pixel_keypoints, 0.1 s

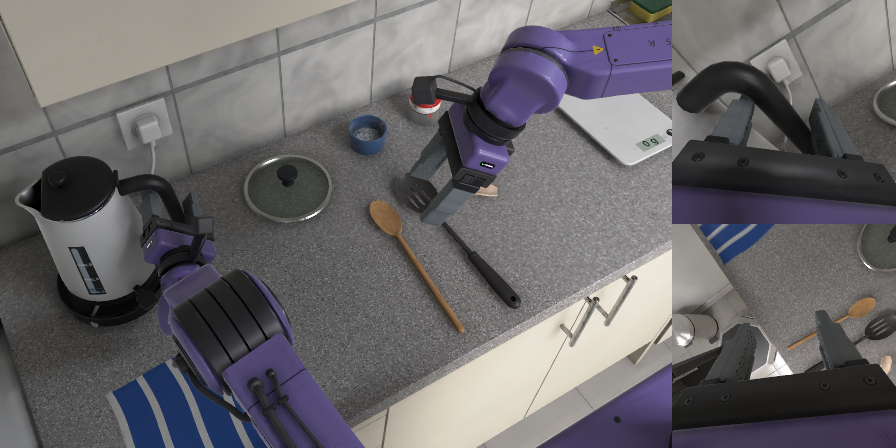R 117 -40 887, -44 59 68, -9 -78 62, 66. L -255 -40 1080, -28 -75 60, 75 22 62, 60. Camera 992, 0 -62 -79

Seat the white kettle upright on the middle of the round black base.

R649356497599492498587415498 L347554503356472501314453503
